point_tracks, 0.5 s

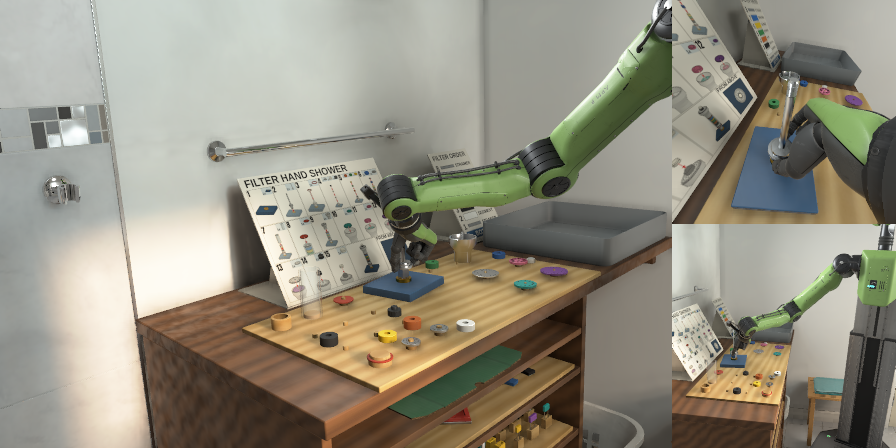R 146 85 1286, -22 82 52, 79 -17 59, 21, tips 13 22 124, 16 72 125, 6 45 63, -10 43 56. Base. Camera 427, -6 -98 -21
0: (419.1, 216.4, 1.223)
1: (396.0, 264.6, 1.274)
2: (409.8, 260.8, 1.298)
3: (0.013, 0.022, 0.124)
4: (0.016, 0.072, 0.125)
5: (0.006, 0.045, 0.063)
6: (-0.010, 0.043, 0.056)
base: (0.000, 0.000, 0.000)

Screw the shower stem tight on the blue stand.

0: (415.3, 215.6, 1.222)
1: (398.0, 263.2, 1.281)
2: (407.8, 261.0, 1.293)
3: (0.018, 0.043, 0.118)
4: (0.018, 0.051, 0.119)
